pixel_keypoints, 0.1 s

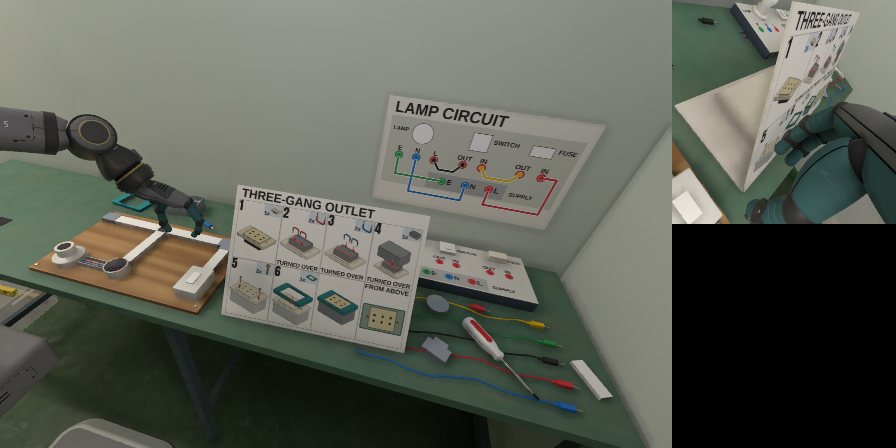R -320 10 631, -8 81 58, 100 7 4, 43, tips 13 11 104, 18 67 105, 3 67 105. Base. Camera 600, 8 -81 -58

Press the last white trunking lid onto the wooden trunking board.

R334427490334504492362507492t500500500i500500500 B500500500
